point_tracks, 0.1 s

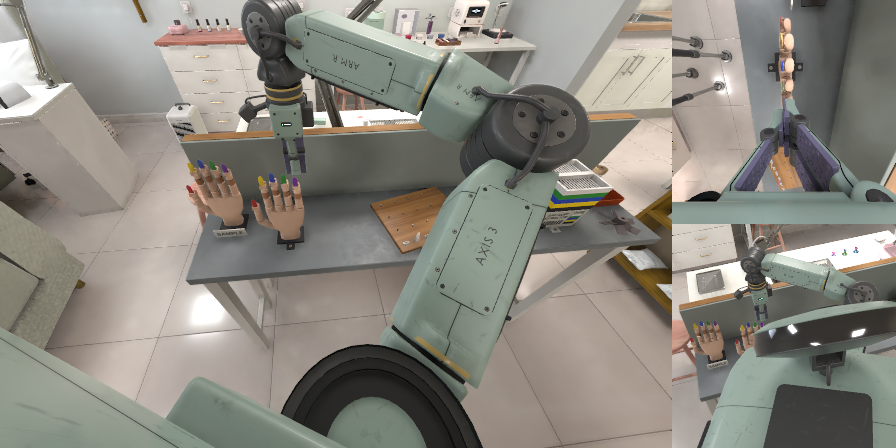R -89 -125 536, 0 66 75, -7 -75 66, 0. Base. Camera 566, 0 -66 -75
0: (286.8, 112.5, 0.446)
1: (294.8, 169.5, 0.530)
2: (295.2, 164.1, 0.543)
base: (0.000, 0.000, 0.000)

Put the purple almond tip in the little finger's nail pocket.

0: (285.4, 96.5, 0.425)
1: (293.7, 164.1, 0.496)
2: (294.8, 148.1, 0.535)
